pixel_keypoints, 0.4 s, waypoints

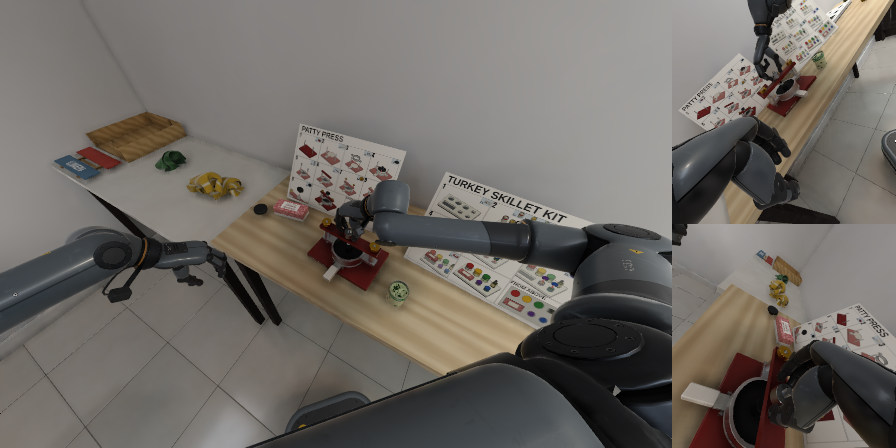R 38 24 668, 0 67 75, -63 -58 51, 33, tips 17 22 124, 26 72 125, 6 71 124, -13 41 61. L -323 132 569, 1 66 75, -82 44 -37, 34, tips 17 -22 124, 26 -72 125, 6 -72 124, -13 -40 66. Base. Camera 644, 0 -67 -74

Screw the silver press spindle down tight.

R515466502520512517505509485t500500500i500500500m500500500r500499505 L348536501t500501500i501500500m500500500r500500499 B500500500
